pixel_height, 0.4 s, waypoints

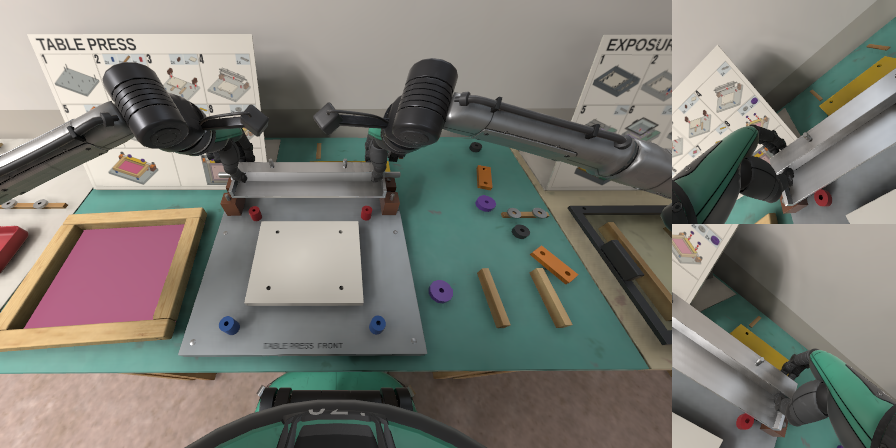R 76 335 350, 0 100 -1, -1 1 100, 23, tips 16 40 122, 24 78 125, 7 78 125, -10 42 56, -22 42 51. L -181 336 349, 0 100 0, 0 0 -100, 23, tips 17 -41 121, 24 -79 125, 7 -79 125, -10 -43 56, -22 -42 51. Base. Head 0 46. Camera 439, 0 82 57, 100 0 0

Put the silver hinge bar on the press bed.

R374179091500500500485t503524488i498485498m499487497r500500500l501499501 L243180090500499500485t504475486i499515498m499514496r500501500l500500500
